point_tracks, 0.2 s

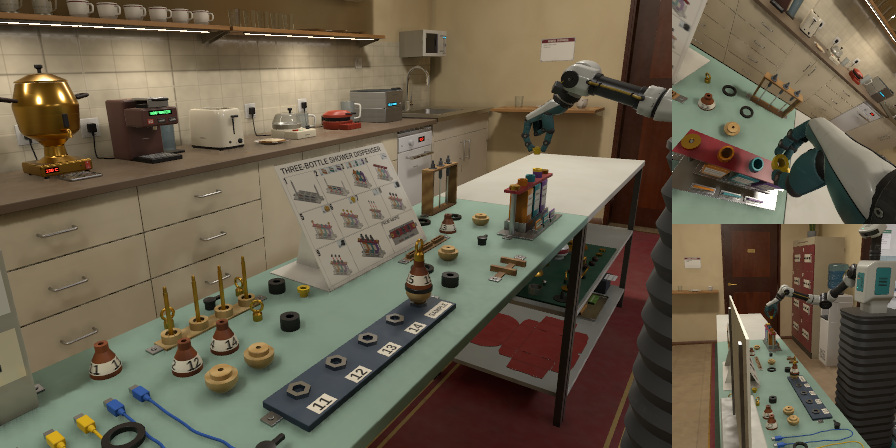R 580 -223 1431, 4 96 29, -66 -20 73, 19, tips 14 28 124, 24 61 126, 6 63 125, -10 43 56, -22 42 51. Base. Camera 459, -3 -96 -29
0: (539.5, 103.1, 1.396)
1: (542.5, 146.3, 1.417)
2: (529.5, 145.1, 1.445)
3: (0.014, 0.028, 0.124)
4: (0.024, 0.061, 0.126)
5: (0.006, 0.063, 0.125)
6: (-0.010, 0.043, 0.056)
7: (-0.022, 0.042, 0.051)
base: (0.000, 0.000, 0.000)

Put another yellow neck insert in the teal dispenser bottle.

0: (536.2, 108.2, 1.400)
1: (536.8, 151.0, 1.426)
2: (528.8, 150.2, 1.444)
3: (0.016, 0.043, 0.120)
4: (0.022, 0.052, 0.123)
5: (0.006, 0.056, 0.122)
6: (-0.010, 0.044, 0.056)
7: (-0.021, 0.042, 0.051)
